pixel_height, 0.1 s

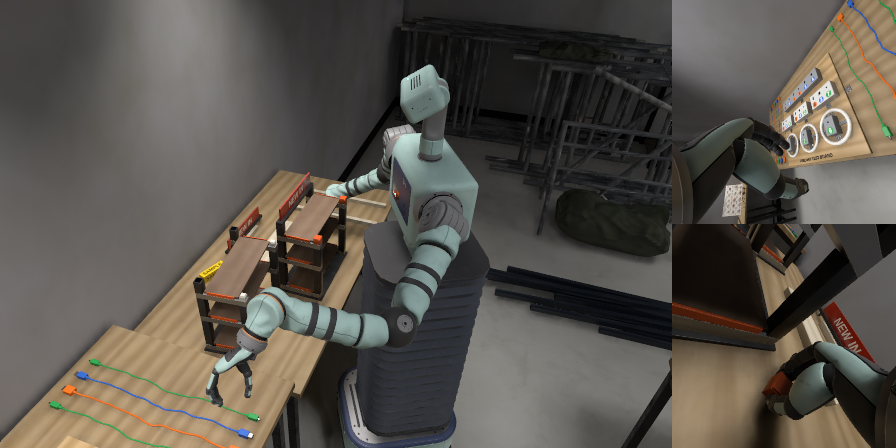R -70 1321 1742, 0 100 0, -91 0 -42, 20, tips 12 22 104, 17 54 105, 3 55 105. L -204 903 631, 11 89 -44, 96 2 28, 44, tips 13 -11 105, 18 -67 105, 4 -67 105. Base. Camera 1336, 1 59 81, 100 -1 0

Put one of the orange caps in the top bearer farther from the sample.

R315234015500500500485t502515496i500489497m500495499 L232395433500500500500t500500500i500500500m500500500 B500500500
